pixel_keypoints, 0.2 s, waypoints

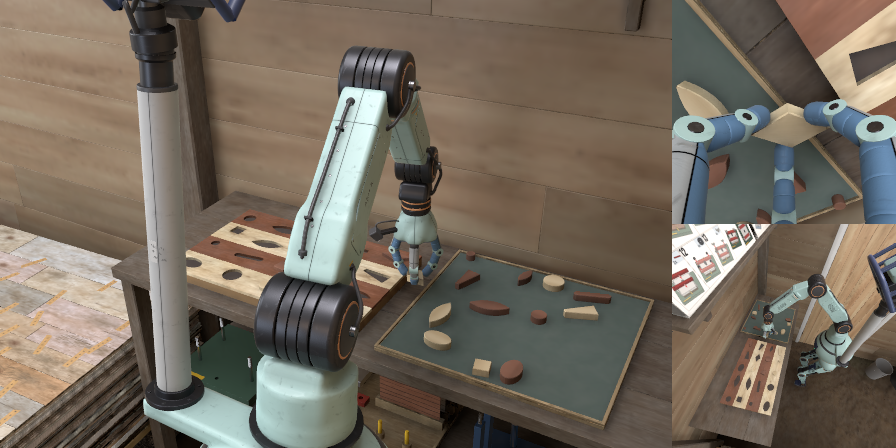R 167 103 1544, 4 88 47, 16 -47 87, 32, tips 0 -21 146, 23 13 147, -21 12 147. Base. Camera 904, -3 -88 -48

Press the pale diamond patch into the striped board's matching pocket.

R555487518556567523554554514t500500499i495499499m506499498
